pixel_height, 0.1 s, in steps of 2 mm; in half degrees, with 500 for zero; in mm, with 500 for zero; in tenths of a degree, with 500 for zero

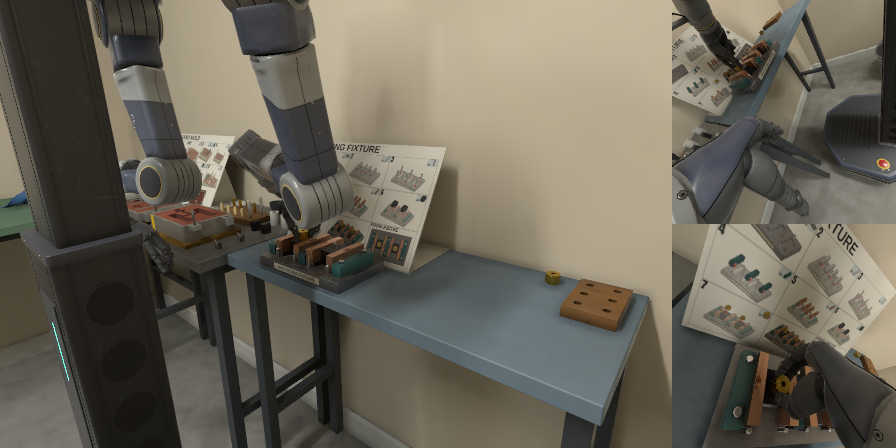R -94 304 930, 0 100 0, 89 0 46, 17, tips 9 31 123, 24 62 125, 6 64 125, -10 42 56, -22 42 51. L -480 366 887, 0 100 0, -100 0 -1, 96, tips 15 12 123, 21 -106 124, 4 -106 125, -13 -107 122, -28 -104 102. Base. Camera 1203, -1 30 96, 100 4 0

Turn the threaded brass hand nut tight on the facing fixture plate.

R302230450500502500486t515531487i497486495m500486494r500500500l501500500 L140268419500500500500 B500500500
